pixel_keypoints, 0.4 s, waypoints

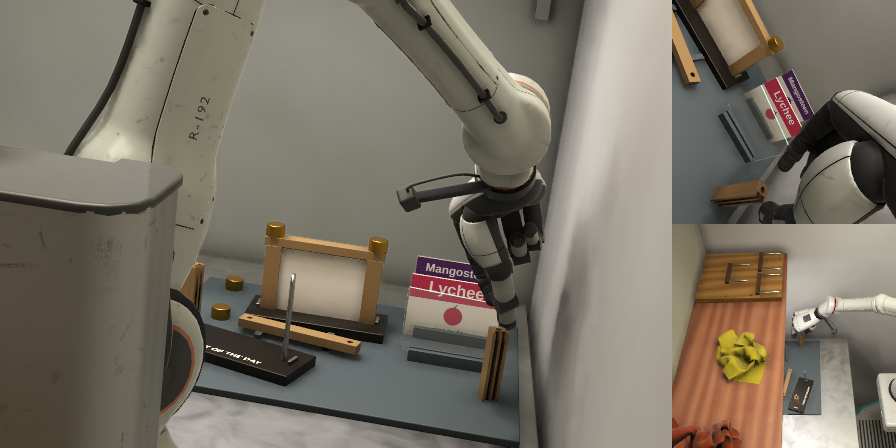R 194 93 1338, 24 90 35, -14 -33 93, 24, tips 22 35 176, 21 99 178, 9 62 105, -14 57 93, -30 55 84. Base. Camera 563, 12 -96 -27

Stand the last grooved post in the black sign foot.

R638510505661654506653634503t500501500i500497499m500500501r500500500l501500500 B500500500
